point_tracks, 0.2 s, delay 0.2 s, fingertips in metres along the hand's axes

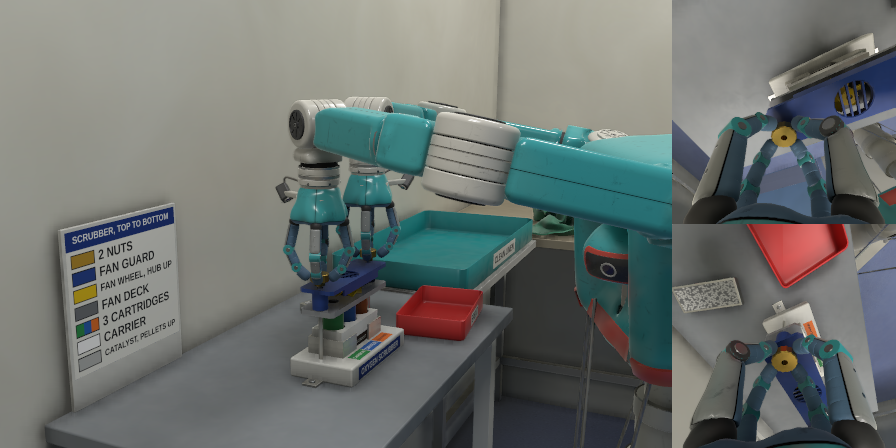R 52 42 1264, 1 98 20, -11 20 -97, 26, tips 0 -19 123, 22 0 123, 0 20 123, -19 0 123. L -24 70 1118, 0 98 20, 11 -20 97, 26, tips 0 20 123, 19 0 123, 0 -20 123, -19 0 124. Base. Camera 1251, -1 -98 -20
0: (366.7, 176.0, 1.240)
1: (367.7, 245.7, 1.286)
2: (365.7, 252.0, 1.241)
3 thumb: (0.000, -0.019, 0.123)
4 index: (0.022, 0.000, 0.123)
5 middle: (0.000, 0.020, 0.123)
6 ring: (-0.019, 0.000, 0.123)
10: (318.1, 189.3, 1.094)
11: (320.5, 267.3, 1.140)
12: (316.2, 275.6, 1.095)
13 thumb: (0.000, 0.020, 0.123)
14 index: (0.019, 0.000, 0.123)
15 middle: (0.000, -0.020, 0.123)
16 ring: (-0.019, 0.000, 0.124)
base: (0.000, 0.000, 0.000)

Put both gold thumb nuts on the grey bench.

0: (366.7, 175.9, 1.240)
1: (363.1, 246.3, 1.281)
2: (370.7, 251.2, 1.246)
3 thumb: (0.000, -0.012, 0.121)
4 index: (0.014, 0.000, 0.120)
5 middle: (0.000, 0.011, 0.120)
6 ring: (-0.010, 0.000, 0.120)
10: (318.2, 189.0, 1.094)
11: (315.9, 268.8, 1.131)
12: (321.4, 273.6, 1.104)
13 thumb: (0.000, 0.013, 0.121)
14 index: (0.010, 0.000, 0.120)
15 middle: (0.000, -0.010, 0.120)
16 ring: (-0.008, 0.000, 0.119)
